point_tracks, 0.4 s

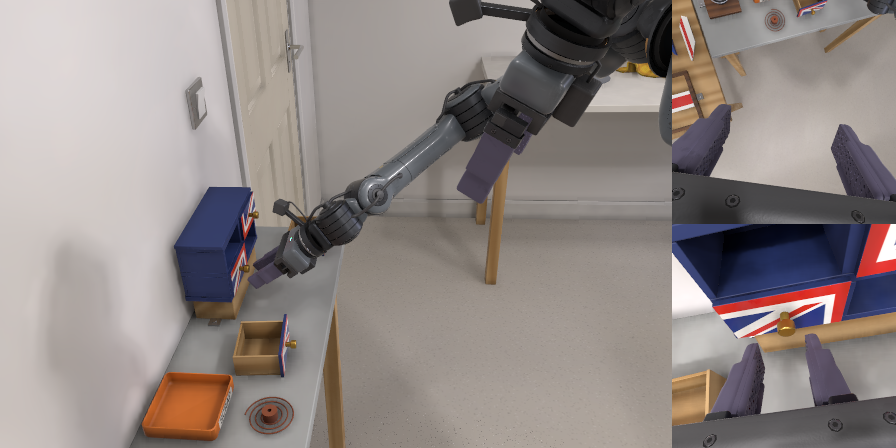R -155 99 1242, -78 49 40, 11 -53 84, 40. L 158 -63 612, -23 67 71, 54 -52 67, 94. Base. Camera 819, -5 -85 -52
0: (303.1, 244.0, 1.194)
1: (255.0, 281.2, 1.217)
2: (261.2, 263.6, 1.268)
10: (553.2, 55.8, 0.527)
11: (514.5, 135.5, 0.650)
12: (472.1, 187.3, 0.574)
base: (0.000, 0.000, 0.000)

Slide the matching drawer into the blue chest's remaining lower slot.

0: (334.9, 267.8, 1.138)
1: (283.4, 307.1, 1.157)
2: (287.4, 287.5, 1.207)
10: (553.2, 55.7, 0.527)
11: (514.5, 135.5, 0.649)
12: (472.1, 187.3, 0.573)
